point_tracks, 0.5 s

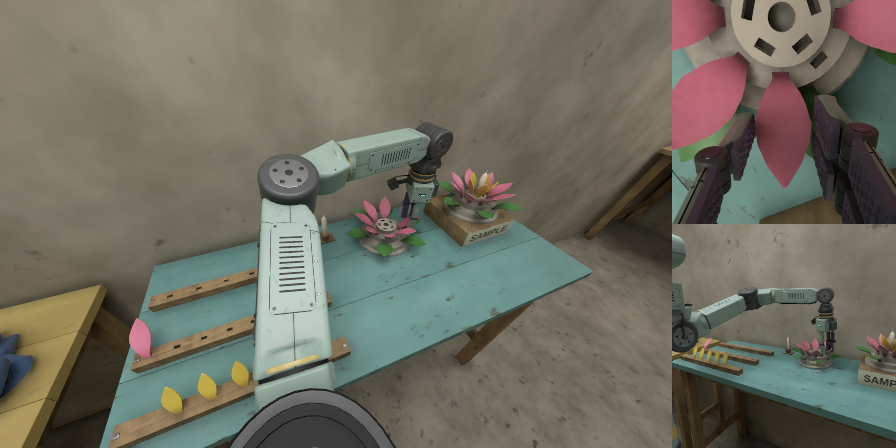R 229 -18 693, 3 72 70, 7 -70 71, 40. Base. Camera 1348, 0 -76 -65
0: (417.9, 184.8, 0.609)
1: (410.7, 224.0, 0.671)
2: (407.4, 210.8, 0.714)
base: (0.000, 0.000, 0.000)

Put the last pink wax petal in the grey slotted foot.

0: (420.1, 176.3, 0.592)
1: (412.5, 217.4, 0.654)
2: (409.0, 204.2, 0.697)
